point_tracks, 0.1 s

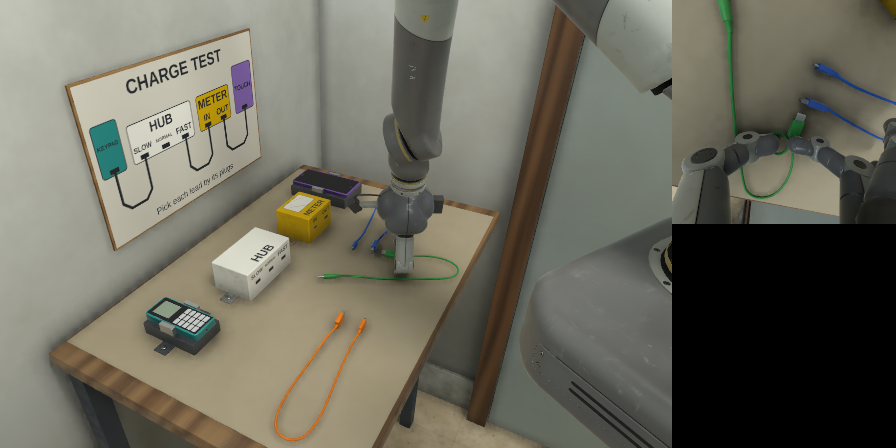R 124 65 976, 1 74 68, 3 -68 73, 10, tips 0 -18 158, 30 124 157, 0 15 159, -30 124 157. Base. Camera 591, 0 -84 -54
0: (403.8, 209.7, 0.894)
1: (399.2, 262.0, 0.965)
2: (398.3, 250.9, 0.987)
3: (0.000, -0.018, 0.158)
4: (0.030, 0.124, 0.157)
5: (0.000, 0.015, 0.159)
6: (-0.030, 0.124, 0.157)
base: (0.000, 0.000, 0.000)

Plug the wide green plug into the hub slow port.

0: (404.0, 210.3, 0.896)
1: (399.5, 262.8, 0.965)
2: (398.5, 251.0, 0.988)
3: (0.000, -0.017, 0.158)
5: (0.000, 0.017, 0.160)
6: (-0.030, 0.125, 0.157)
